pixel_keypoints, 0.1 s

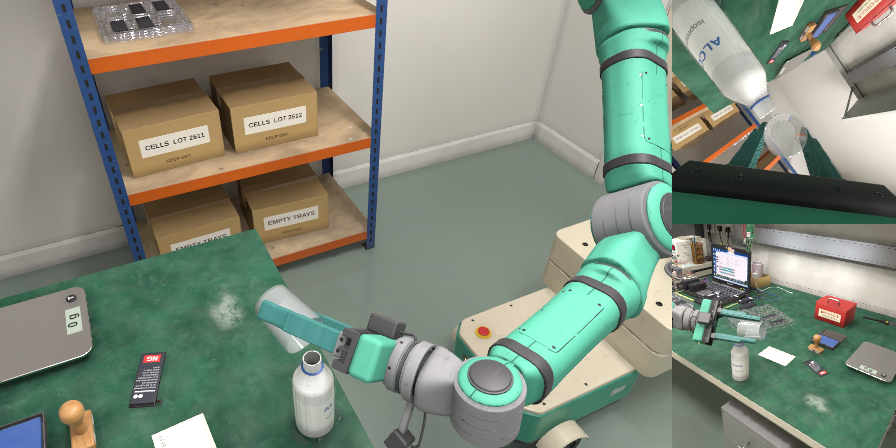R -68 117 715, -83 -26 49, -45 -20 -87, 58. Camera 1489, 0 -78 -63

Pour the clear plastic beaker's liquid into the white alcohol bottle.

R509657496454624508419611523
